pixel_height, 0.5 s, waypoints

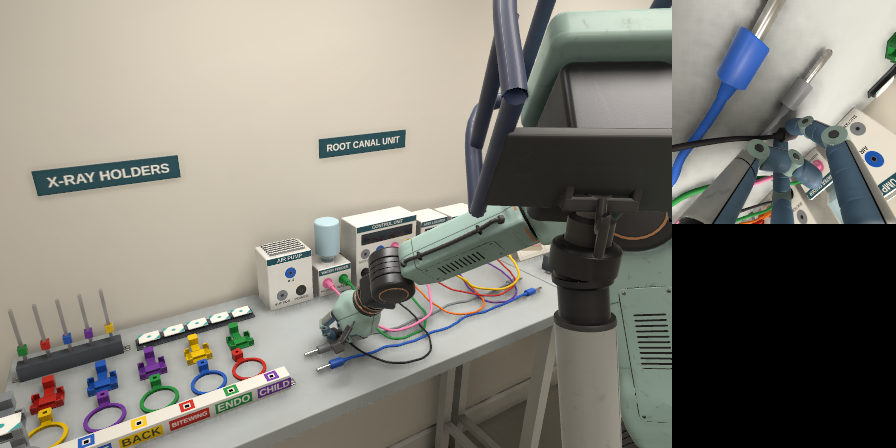R -5 542 781, -36 79 50, -47 -61 63, 20, tips 0 28 102, 13 3 145, -12 2 145. Base. Camera 553, -1 36 93, 100 2 0

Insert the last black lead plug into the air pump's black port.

R334316044500502500485t500501500i481496490m520496489 B500500500
